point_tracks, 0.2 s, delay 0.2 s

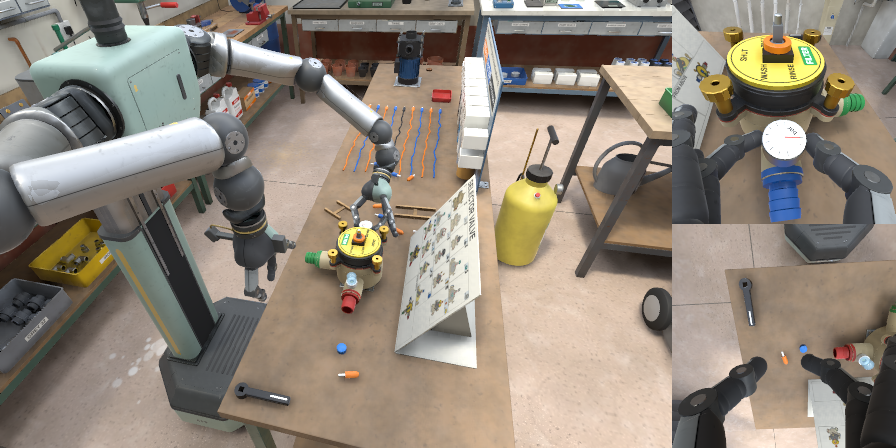R -137 117 744, 6 75 65, 21 -65 73, 32, tips 0 -26 145, 23 98 133, 0 24 147, -23 103 129. L 90 2 1126, -31 91 -28, -92 -21 32, 36, tips 0 28 145, 23 -85 142, 0 -26 146, -23 -86 142. Base. Camera 857, -5 -76 -65
0: (252.8, 238.2, 0.666)
1: (260.3, 293.3, 0.725)
2: (269.6, 273.0, 0.763)
3: (0.000, -0.026, 0.145)
4: (0.023, 0.098, 0.133)
5: (0.000, 0.024, 0.147)
6: (-0.023, 0.103, 0.129)
10: (376.6, 187.9, 1.159)
11: (356.5, 221.7, 1.135)
12: (374.6, 225.7, 1.117)
13: (0.000, 0.028, 0.145)
14: (0.023, -0.085, 0.142)
15: (0.000, -0.026, 0.146)
16: (-0.023, -0.086, 0.142)
base: (0.000, 0.000, 0.000)

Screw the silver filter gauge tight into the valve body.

0: (252.2, 237.9, 0.666)
1: (259.8, 293.0, 0.725)
2: (269.1, 272.6, 0.763)
3: (0.000, -0.025, 0.145)
4: (0.023, 0.103, 0.129)
6: (-0.023, 0.102, 0.129)
10: (367.3, 187.4, 1.165)
11: (354.4, 223.7, 1.130)
12: (374.5, 224.9, 1.122)
13: (0.000, 0.029, 0.144)
14: (0.023, -0.089, 0.140)
15: (0.000, -0.028, 0.146)
16: (-0.023, -0.087, 0.141)
